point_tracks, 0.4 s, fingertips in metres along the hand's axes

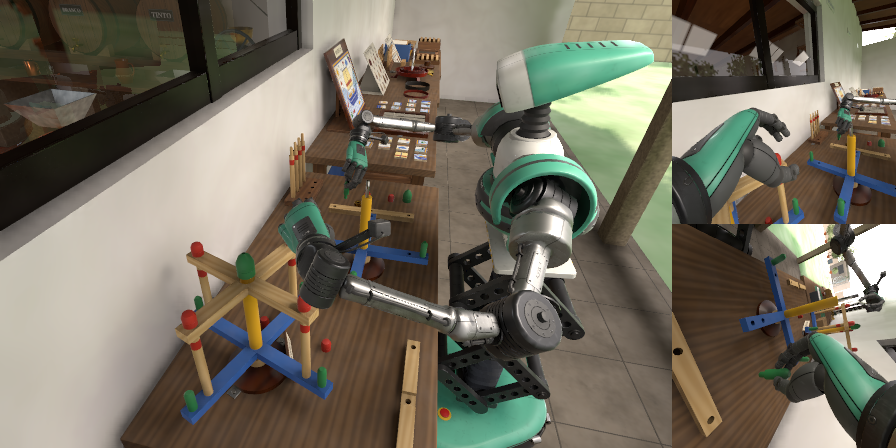R 41 -134 1310, -46 81 37, 27 52 -81, 10, tips 15 35 124, 24 59 125, 6 60 125, -10 43 56, -22 42 51. L -29 5 741, 16 13 98, 54 82 -19, 46, tips 15 -17 124, 24 -77 126, 6 -78 125, -10 -40 66, -22 -39 59. Base. Camera 774, 2 -83 -56
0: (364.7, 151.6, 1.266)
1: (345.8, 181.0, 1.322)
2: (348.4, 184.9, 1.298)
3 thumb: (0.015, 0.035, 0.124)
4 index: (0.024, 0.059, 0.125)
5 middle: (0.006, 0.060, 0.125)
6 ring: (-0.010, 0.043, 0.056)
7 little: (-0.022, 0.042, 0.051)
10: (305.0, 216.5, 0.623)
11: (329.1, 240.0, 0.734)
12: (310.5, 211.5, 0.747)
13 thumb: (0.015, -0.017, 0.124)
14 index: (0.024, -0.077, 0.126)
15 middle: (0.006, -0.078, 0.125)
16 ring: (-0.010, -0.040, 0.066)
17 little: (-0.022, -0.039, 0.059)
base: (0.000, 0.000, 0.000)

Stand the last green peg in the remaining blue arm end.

0: (383.5, 160.2, 1.239)
1: (366.9, 193.6, 1.277)
2: (370.7, 196.0, 1.263)
3 thumb: (0.017, 0.052, 0.118)
4 index: (0.022, 0.051, 0.122)
5 middle: (0.006, 0.052, 0.121)
6 ring: (-0.010, 0.043, 0.055)
7 little: (-0.021, 0.041, 0.052)
10: (304.9, 216.5, 0.623)
11: (329.0, 240.0, 0.734)
12: (310.5, 211.6, 0.747)
17 little: (-0.021, -0.038, 0.059)
